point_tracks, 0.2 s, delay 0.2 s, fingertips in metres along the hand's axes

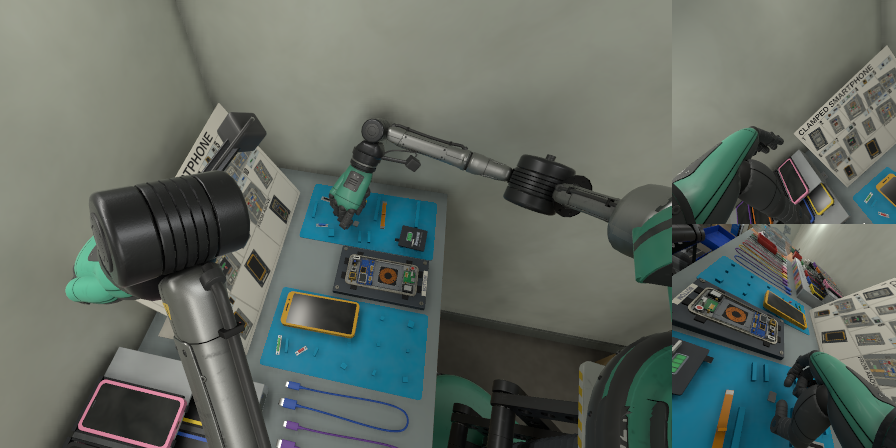R 42 -12 900, 0 55 83, -55 70 -46, 10, tips 17 30 106, 18 65 107, 7 44 74, -10 40 66, -22 39 60. L -179 66 394, 1 55 83, 94 29 -20, 96, tips 15 12 123, 21 -106 124, 4 -106 125, -13 -107 122, -28 -104 102. Base. Camera 1617, -1 -55 -84
0: (354.4, 186.6, 0.800)
1: (355.3, 213.9, 0.907)
2: (348.9, 222.3, 0.893)
3 thumb: (0.017, 0.030, 0.106)
4 index: (0.018, 0.065, 0.107)
5 middle: (0.007, 0.044, 0.074)
6 ring: (-0.010, 0.040, 0.066)
7 little: (-0.022, 0.039, 0.060)
10: (107.4, 222.3, 0.294)
11: (214.1, 303.1, 0.382)
12: (121.7, 267.7, 0.406)
13 thumb: (0.015, 0.012, 0.123)
14 index: (0.021, -0.106, 0.124)
15 middle: (0.004, -0.106, 0.125)
16 ring: (-0.013, -0.107, 0.122)
17 little: (-0.028, -0.104, 0.102)
base: (0.000, 0.000, 0.000)

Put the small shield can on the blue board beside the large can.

0: (353.9, 186.4, 0.800)
1: (354.9, 213.5, 0.907)
2: (349.7, 222.5, 0.892)
7 little: (-0.021, 0.039, 0.059)
10: (107.4, 222.4, 0.294)
11: (214.2, 303.1, 0.382)
12: (121.8, 267.8, 0.406)
